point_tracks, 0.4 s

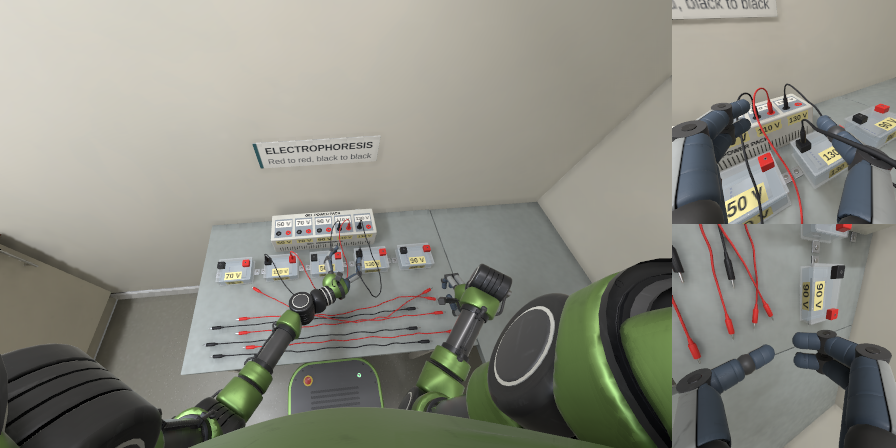R 368 221 836, -6 3 100, -12 -99 2, 17, tips 0 -18 130, 12 17 130, -12 16 130. L 38 112 879, 33 -76 56, 92 39 -2, 74, tips 0 46 146, 12 -45 147, -12 -45 147. Base. Camera 1795, 0 -55 -84
0: (467.0, 299.5, 0.716)
1: (446.6, 295.3, 0.835)
2: (445.2, 284.0, 0.836)
3: (0.000, -0.018, 0.130)
4: (0.012, 0.017, 0.130)
5: (-0.012, 0.016, 0.130)
10: (334.3, 285.9, 0.811)
11: (358.2, 260.4, 0.878)
12: (333.5, 249.8, 0.879)
13: (0.000, 0.046, 0.146)
14: (0.012, -0.045, 0.147)
15: (-0.012, -0.045, 0.147)
base: (0.000, 0.000, 0.000)

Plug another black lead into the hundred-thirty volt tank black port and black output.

0: (463.3, 294.5, 0.734)
1: (444.2, 294.5, 0.850)
2: (441.6, 283.3, 0.855)
4: (0.012, 0.017, 0.131)
5: (-0.012, 0.017, 0.130)
10: (305.2, 292.7, 0.793)
11: (336.2, 277.8, 0.880)
12: (310.1, 255.6, 0.875)
13: (0.000, 0.062, 0.145)
14: (0.012, -0.056, 0.147)
15: (-0.012, -0.056, 0.147)
